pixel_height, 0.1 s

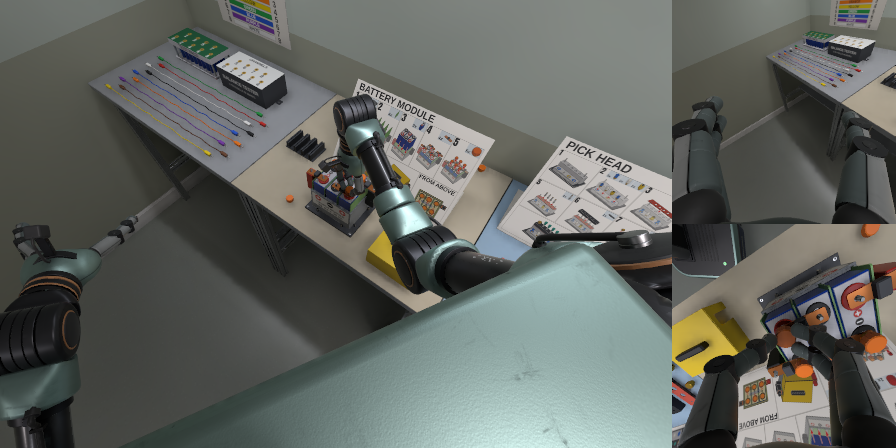R 38 637 496, 0 100 -1, -47 1 88, 14, tips 0 -16 145, 12 15 146, -12 16 146. L -445 452 262, -40 37 84, 91 25 32, 126, tips 0 75 145, 12 -74 147, -12 -74 147. Base. Camera 801, 0 86 52, 100 0 0

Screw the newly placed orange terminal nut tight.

R349187163501560500486t500505498i500497499m500498499 L080227348 B500500500
